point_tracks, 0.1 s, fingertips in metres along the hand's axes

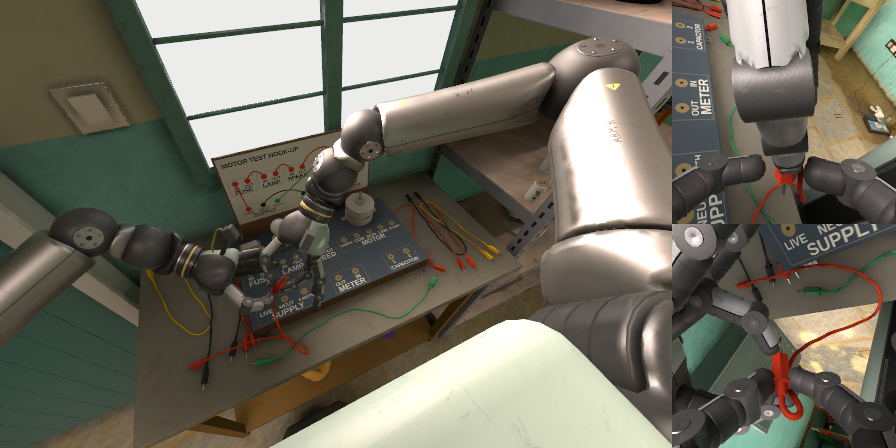R -106 111 503, -45 86 25, 88 38 27, 5, tips 0 -14 144, 23 77 145, 0 9 146, -23 77 145. L -116 128 512, 88 38 27, 5 49 -87, 22, tips 0 21 129, 23 -102 129, 0 -19 131, -23 -100 131. Base. Head -24 49. Camera 662, 0 -65 -76
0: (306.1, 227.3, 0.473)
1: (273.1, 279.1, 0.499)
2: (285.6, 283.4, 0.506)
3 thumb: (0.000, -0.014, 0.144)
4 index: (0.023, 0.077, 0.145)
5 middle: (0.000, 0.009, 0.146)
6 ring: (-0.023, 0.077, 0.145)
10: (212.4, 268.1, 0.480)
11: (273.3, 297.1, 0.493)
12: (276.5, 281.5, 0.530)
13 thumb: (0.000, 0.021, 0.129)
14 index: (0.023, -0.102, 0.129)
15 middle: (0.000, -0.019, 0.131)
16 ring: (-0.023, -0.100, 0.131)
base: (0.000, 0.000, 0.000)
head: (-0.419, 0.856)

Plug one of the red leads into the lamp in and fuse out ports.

0: (309.7, 220.1, 0.470)
1: (277.6, 273.1, 0.496)
2: (287.5, 276.6, 0.502)
3 thumb: (0.000, 0.014, 0.128)
4 index: (0.023, 0.078, 0.145)
5 middle: (0.000, -0.030, 0.118)
6 ring: (-0.023, 0.078, 0.145)
10: (202.1, 270.4, 0.482)
11: (262.9, 299.3, 0.497)
12: (266.7, 283.6, 0.533)
14 index: (0.023, -0.102, 0.130)
16 ring: (-0.023, -0.104, 0.128)
